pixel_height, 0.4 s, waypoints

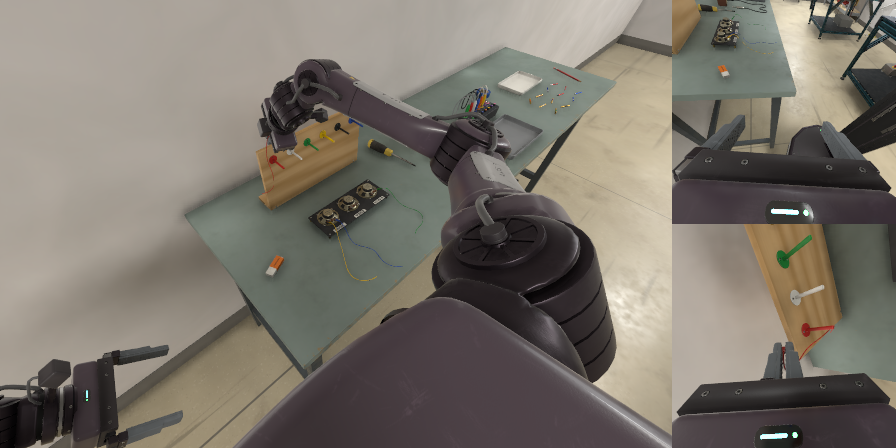R -164 456 671, -39 73 56, 27 67 -69, 5. L -284 568 129, 73 56 40, 51 -5 -86, 110. Camera 711, 0 76 65, 100 0 0

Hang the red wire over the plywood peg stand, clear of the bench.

R282142230501500500496 L166382144500500500500
